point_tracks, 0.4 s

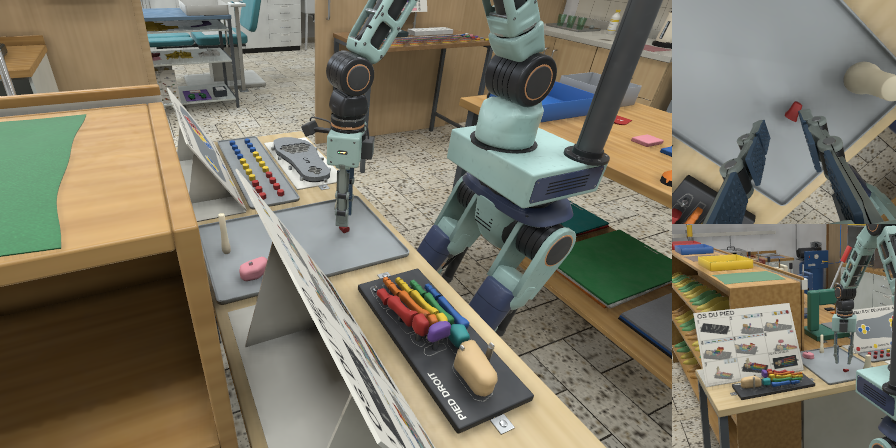R 17 -27 889, -2 84 54, 19 -53 83, 37. Base. Camera 1389, 3 -83 -55
0: (345.4, 157.3, 0.823)
1: (340.8, 217.0, 0.865)
2: (345.6, 203.3, 0.912)
base: (0.000, 0.000, 0.000)

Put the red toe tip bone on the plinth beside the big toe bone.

0: (341.4, 160.0, 0.841)
1: (337.6, 218.3, 0.884)
2: (341.2, 204.4, 0.931)
